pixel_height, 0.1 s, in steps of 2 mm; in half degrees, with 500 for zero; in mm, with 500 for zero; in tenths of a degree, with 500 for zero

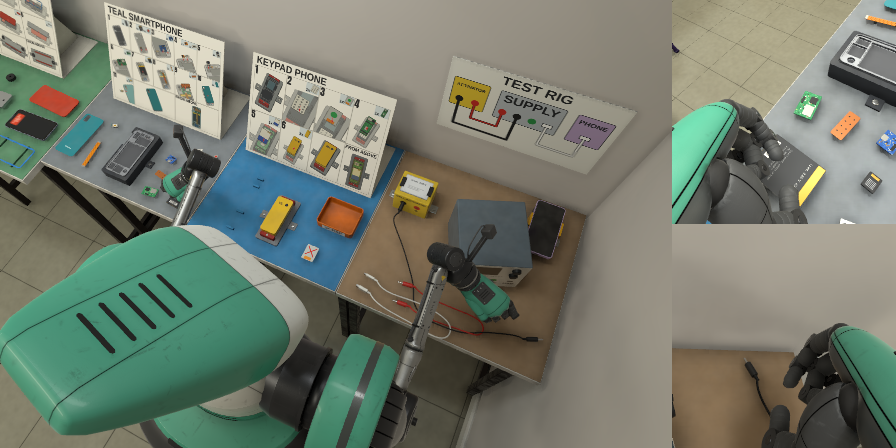R 337 1062 318, 37 92 10, 59 -15 -79, 8, tips 18 30 107, 18 64 108, 6 43 74, -10 40 66, -21 39 60. L -468 1104 694, -9 85 51, 88 -18 45, 13, tips 17 -27 106, 18 -67 108, 6 -43 75, -10 -40 66, -22 -39 60. Base. Camera 1988, -3 89 45, 100 4 0

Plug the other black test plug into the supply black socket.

R503309456502519505500t500500501i500500500m500500500r500501500l500500500 L183180442500500500501t500500500i500500500m500500500r500500500l500500500
